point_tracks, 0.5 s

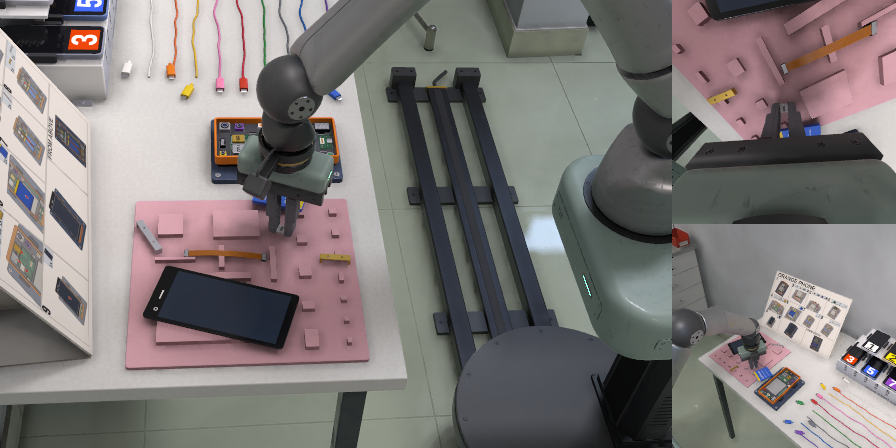R -71 -1 1244, -8 69 72, -95 -26 14, 10. Camera 918, 8 -69 -72
0: (285.2, 155.0, 1.158)
1: (292.2, 225.4, 1.242)
2: (270.4, 219.4, 1.247)

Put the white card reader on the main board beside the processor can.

0: (285.0, 114.3, 1.150)
1: (287.4, 187.6, 1.235)
2: (265.5, 182.9, 1.236)
